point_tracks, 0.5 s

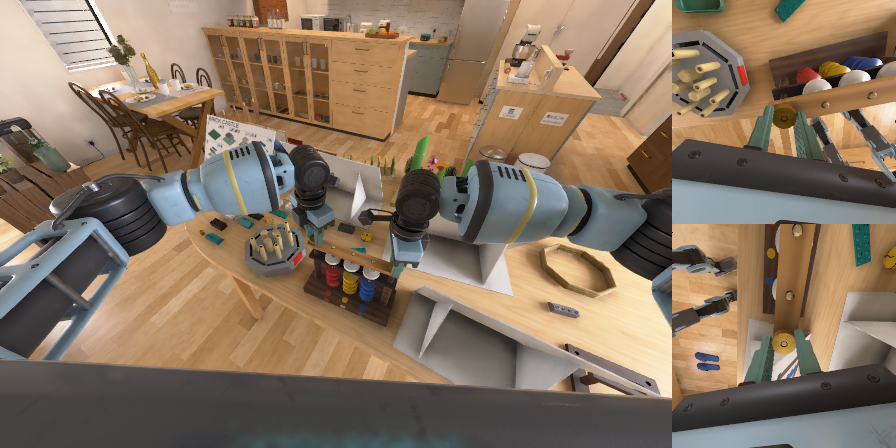R 141 98 533, 0 70 71, 8 -71 70, 27. L -56 35 594, -1 70 71, 64 55 -54, 27. Base. Head 3 45. Camera 670, 0 -70 -71
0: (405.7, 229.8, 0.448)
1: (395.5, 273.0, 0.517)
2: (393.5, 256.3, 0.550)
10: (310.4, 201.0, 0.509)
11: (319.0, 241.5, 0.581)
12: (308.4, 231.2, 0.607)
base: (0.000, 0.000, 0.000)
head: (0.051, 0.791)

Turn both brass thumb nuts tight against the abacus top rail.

0: (405.8, 229.9, 0.448)
1: (395.7, 275.1, 0.513)
2: (393.3, 254.6, 0.554)
10: (310.7, 200.7, 0.508)
11: (320.5, 242.6, 0.578)
12: (307.6, 229.7, 0.609)
head: (0.052, 0.788)
